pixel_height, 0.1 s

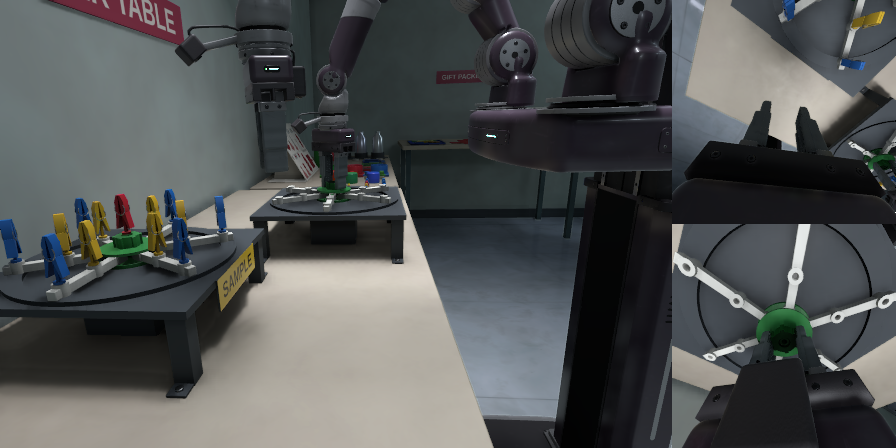R -10 156 925, -2 100 1, 70 1 -71, 34. L -84 57 526, 1 100 0, -29 0 96, 36. Base. Camera 291, -1 27 96, 100 3 0

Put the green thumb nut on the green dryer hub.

R332182135500550500466 L272160234 B500500500
